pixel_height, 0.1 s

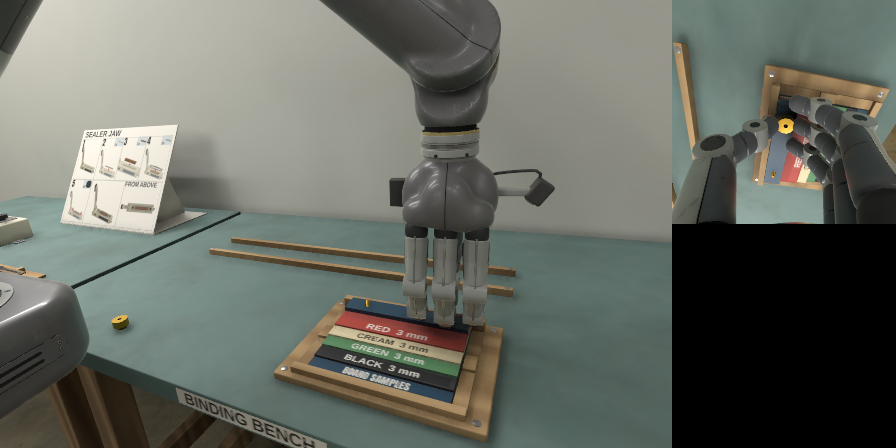R 115 246 415, -1 100 0, -32 0 -95, 16, tips 0 -19 175, 30 14 176, 0 21 178, -30 14 176. Base. Camera 302, -3 31 95, 100 8 0

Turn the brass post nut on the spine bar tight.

R446300056499552499485t500505498i500500500m500492498r500500500 B500500500
